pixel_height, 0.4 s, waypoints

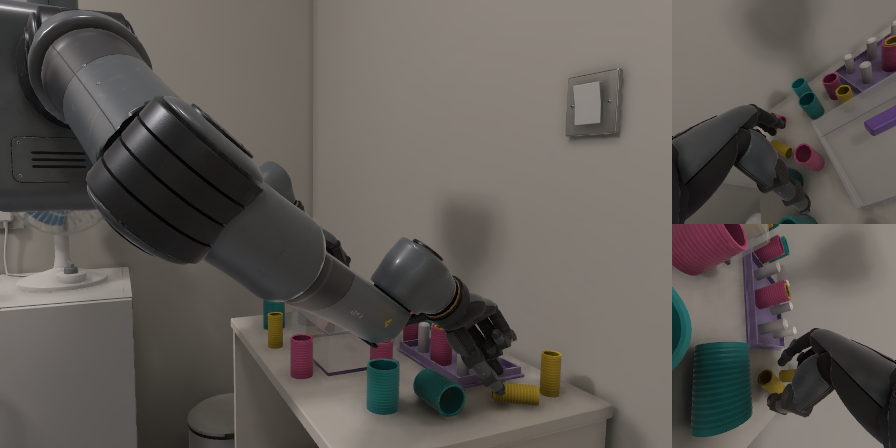R 227 278 694, 55 82 -12, 39 -13 91, 27, tips 17 16 124, 26 76 125, 6 44 75, -13 40 66. L -29 222 1020, 0 100 0, -87 0 -49, 96, tips 17 13 122, 29 -106 124, 6 -107 125, -18 -107 121. Camera 319, 0 10 99, 100 -1 0

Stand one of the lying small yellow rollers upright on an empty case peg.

R497384022500500500489t500507500i500491500m500500500r500500499 L320280096
